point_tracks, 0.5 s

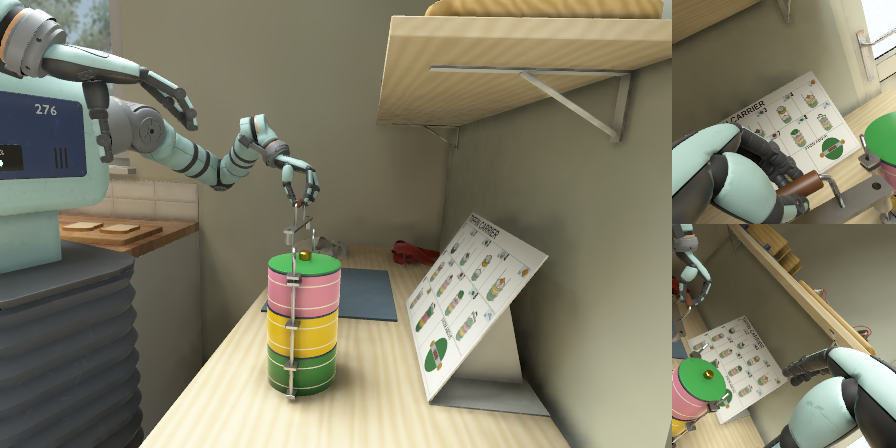R -220 -102 440, 34 87 35, 83 -45 32, 81, tips 13 -10 103, 20 89 104, 5 90 105. L -75 -50 803, 8 98 -19, -99 11 13, 10, tips 12 -26 104, 21 -48 106, 6 -49 105. Base. Camera 1259, 4 -98 -19
0: (90.0, 29.5, 0.398)
1: (104.2, 153.7, 0.424)
2: (189.0, 121.3, 0.456)
3: (0.013, -0.010, 0.103)
4: (0.020, 0.089, 0.104)
5: (0.005, 0.090, 0.105)
10: (296.7, 147.2, 0.826)
11: (293.4, 200.4, 0.805)
12: (307.1, 198.7, 0.801)
13: (0.012, -0.026, 0.104)
14: (0.021, -0.048, 0.106)
15: (0.006, -0.049, 0.105)
base: (0.000, 0.000, 0.000)

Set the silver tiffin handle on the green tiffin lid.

0: (89.8, 29.3, 0.397)
1: (104.2, 153.6, 0.424)
2: (188.9, 121.1, 0.456)
10: (300.1, 119.6, 0.704)
11: (299.8, 181.1, 0.681)
12: (310.5, 179.6, 0.679)
13: (0.016, -0.044, 0.098)
14: (0.018, -0.038, 0.102)
15: (0.005, -0.041, 0.101)
